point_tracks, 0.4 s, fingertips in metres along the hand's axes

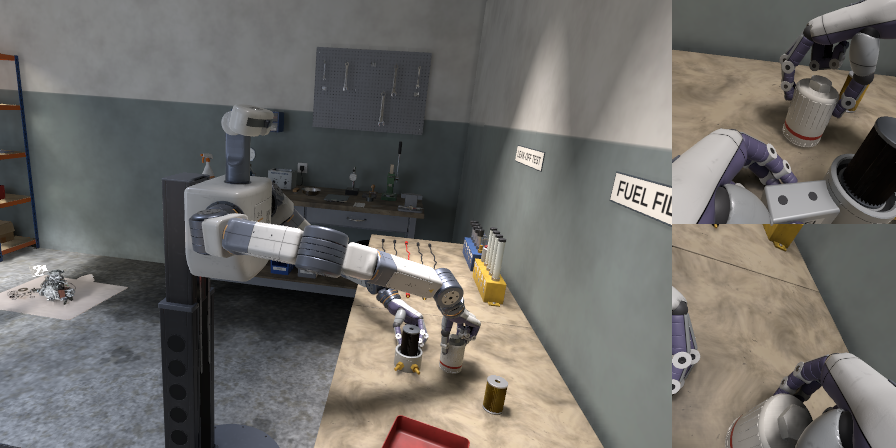R 310 322 1139, -7 96 26, 76 -11 64, 50, tips 15 14 124, 25 79 125, 6 79 125, -10 43 56, -22 41 51. L 207 341 1227, -16 81 -57, -99 -10 13, 28, tips 14 -26 124, 24 -69 126, 6 -69 125, -10 -43 56, -22 -42 51. Base. Camera 1531, 7 -96 -26
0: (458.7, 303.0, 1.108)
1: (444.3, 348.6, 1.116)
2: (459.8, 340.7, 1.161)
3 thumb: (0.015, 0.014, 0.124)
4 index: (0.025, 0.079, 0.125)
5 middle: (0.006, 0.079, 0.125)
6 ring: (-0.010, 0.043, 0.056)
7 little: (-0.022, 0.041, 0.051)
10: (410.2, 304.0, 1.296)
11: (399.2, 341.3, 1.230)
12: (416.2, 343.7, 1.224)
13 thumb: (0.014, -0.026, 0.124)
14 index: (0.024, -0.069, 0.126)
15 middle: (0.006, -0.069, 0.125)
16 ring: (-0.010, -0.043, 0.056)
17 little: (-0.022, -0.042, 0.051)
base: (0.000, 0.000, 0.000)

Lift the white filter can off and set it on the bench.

0: (458.3, 305.4, 1.110)
1: (445.3, 350.2, 1.122)
2: (458.1, 343.7, 1.159)
3 thumb: (0.015, 0.013, 0.124)
4 index: (0.024, 0.080, 0.125)
5 middle: (0.006, 0.080, 0.125)
7 little: (-0.021, 0.041, 0.051)
10: (410.2, 304.4, 1.296)
11: (401.9, 342.1, 1.230)
12: (413.6, 343.7, 1.226)
13 thumb: (0.017, -0.058, 0.111)
14 index: (0.022, -0.053, 0.121)
15 middle: (0.006, -0.054, 0.119)
16 ring: (-0.011, -0.042, 0.056)
17 little: (-0.021, -0.041, 0.052)
